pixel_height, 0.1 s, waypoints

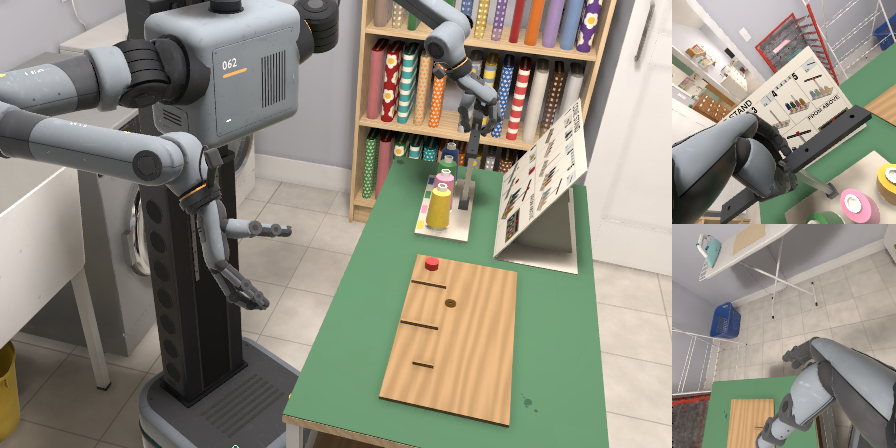R -73 623 840, 89 45 7, -27 64 -72, 96, tips 17 -13 122, 29 106 123, 6 107 125, -18 107 121. L 371 679 1505, 1 100 0, -97 1 25, 24, tips 17 -27 123, 25 -67 124, 6 -67 124, -13 -42 57. Base. Camera 916, 2 54 84, 100 -4 0

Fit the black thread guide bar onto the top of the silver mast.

Ri500500500m500500500r500500500 L475127236500500500513t500507500i501493500m500493500r500501504
